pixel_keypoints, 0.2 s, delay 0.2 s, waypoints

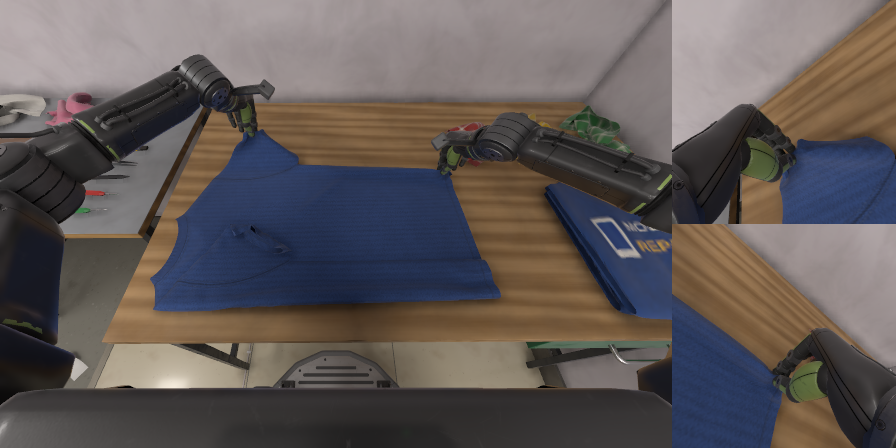R 276 -145 661, 0 48 88, 0 -88 48, 0, tips 16 38 124, 21 50 126, 8 50 125, -13 47 121, -28 49 109. L -221 -250 676, -1 48 88, 1 88 -48, 0, tips 16 -35 124, 21 -48 125, 4 -45 124, -13 -47 122, -28 -49 109. Base. Head 0 55. Camera 1281, 0 -57 -82

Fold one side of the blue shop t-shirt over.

R629360479608419486607410485t505540478i497477488m497489494r500500500l500501500 L396284451411357456413349458t505461479i497523487m501509495r500499500l500500500 B500500500
